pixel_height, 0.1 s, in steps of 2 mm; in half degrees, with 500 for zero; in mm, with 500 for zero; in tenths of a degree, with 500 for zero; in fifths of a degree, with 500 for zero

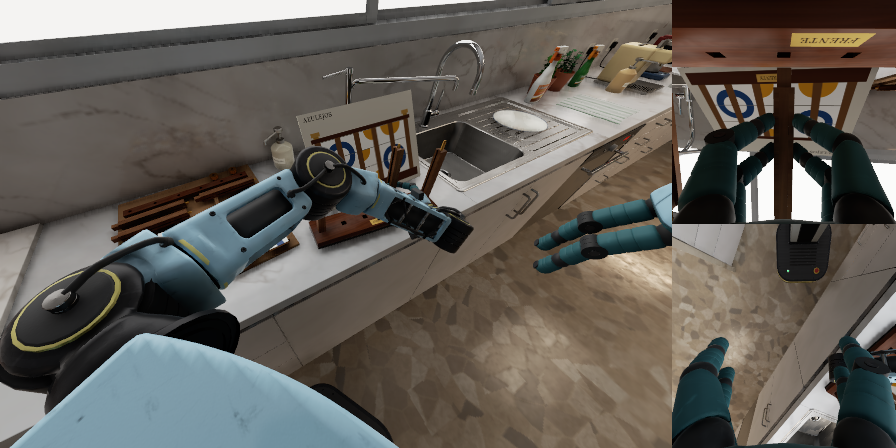R 305 223 116, 0 100 0, -85 0 52, 112, tips 19 -66 131, 19 66 131, -19 66 131, -19 -66 131. L 159 428 498, -36 26 90, -93 -1 -37, 13, tips 19 14 130, 19 -15 130, -19 -13 130, -19 13 130. Base. Head 32 49. Camera 1466, 0 75 66, 100 0 0

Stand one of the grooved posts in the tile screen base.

R618278621 L391192515502500499487t500475486i500538474m500537474r500465476 B500500500
